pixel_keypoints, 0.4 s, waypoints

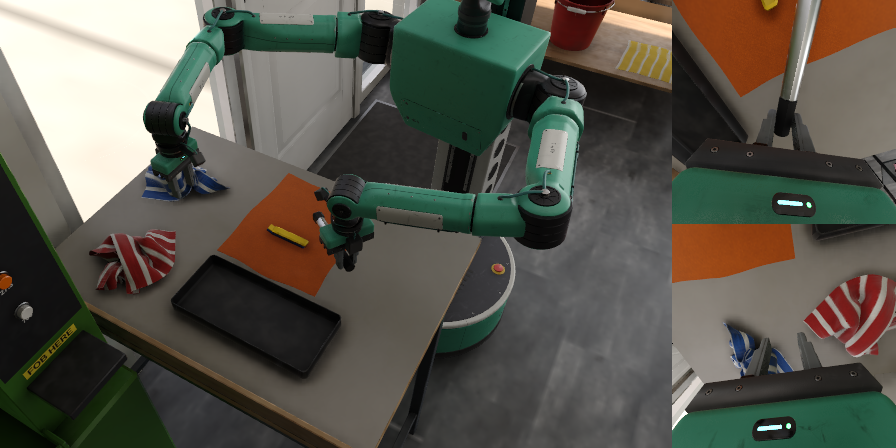R -370 -90 1432, -1 66 75, -50 65 -57, 39. L 23 83 1347, 0 66 75, 90 -34 29, 24. Base. Camera 1941, 0 -66 -75

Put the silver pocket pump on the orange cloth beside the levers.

R338388500 L480476525484525522479532524 B500500500
